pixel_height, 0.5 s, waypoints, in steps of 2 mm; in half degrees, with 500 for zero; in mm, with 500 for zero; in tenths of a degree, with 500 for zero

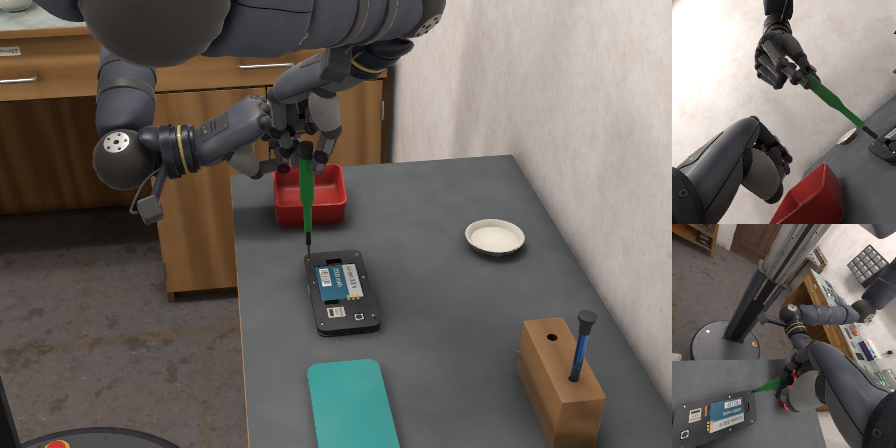R -33 467 824, 2 100 4, -88 0 48, 1, tips 15 37 124, 16 61 124, 7 45 63, -10 43 56, -22 42 51. L -36 528 937, 85 49 20, -51 86 5, 0, tips 21 -44 81, 17 -48 124, 6 -44 74, -10 -40 66, -23 -38 60. Base. Camera 1489, 0 56 83, 100 1 0

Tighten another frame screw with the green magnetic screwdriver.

R307162510501556500499t503518493i503483494m500500500r500499500l501499501 L308156481t501499500i500500501m500500501r500500500l500500500 B501500500
